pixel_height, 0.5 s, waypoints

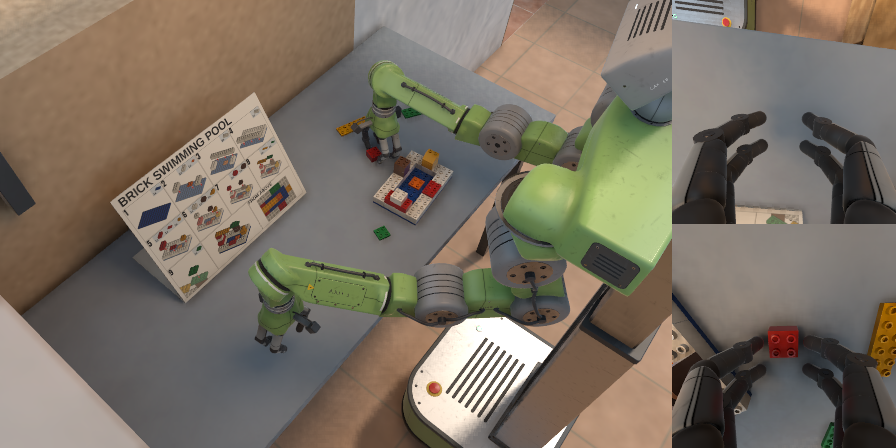R 124 1230 1090, 0 100 0, -50 0 87, 43, tips 19 -30 146, 18 30 146, -18 30 147, -18 -30 147. L -105 1180 528, 0 100 0, -57 0 -82, 39, tips 19 27 147, 18 -28 146, -18 -27 146, -18 27 146. Base. Camera 1249, 0 82 57, 100 0 0

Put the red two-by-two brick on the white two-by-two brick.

R379149019500500500469t500517497i500480495m500479495r500521495 L284332069500500500501t500500499i500499500m500500500r500500500 B500500500
